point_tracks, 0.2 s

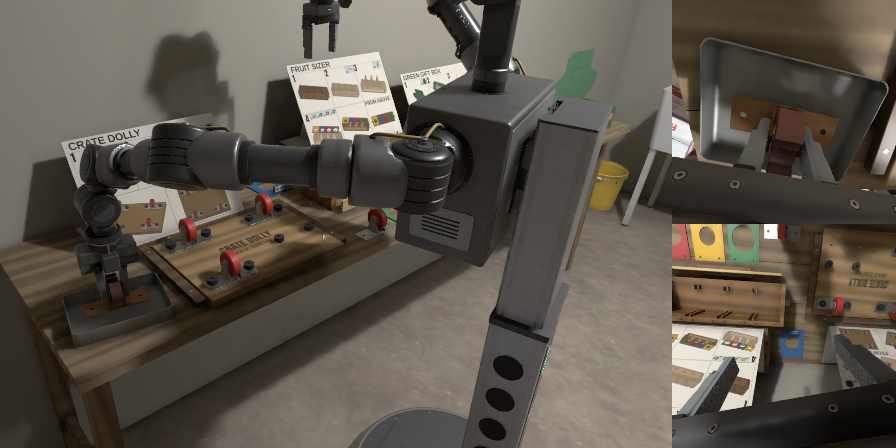R -41 -467 1445, -4 87 48, -52 40 -76, 110. L -468 144 1137, -4 88 48, 86 -22 47, 32. Base. Camera 751, 4 -87 -48
0: (320.7, 1.6, 1.387)
1: (332.2, 45.9, 1.495)
2: (306.2, 53.2, 1.396)
10: (104.2, 242.5, 1.079)
11: (126.5, 287.8, 1.149)
12: (100.9, 294.6, 1.125)
base: (0.000, 0.000, 0.000)

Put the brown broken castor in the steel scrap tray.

0: (320.9, 1.6, 1.388)
1: (332.3, 46.0, 1.495)
2: (306.3, 53.2, 1.396)
10: (106.0, 250.4, 1.088)
11: (122.6, 296.2, 1.153)
12: (107.9, 300.2, 1.139)
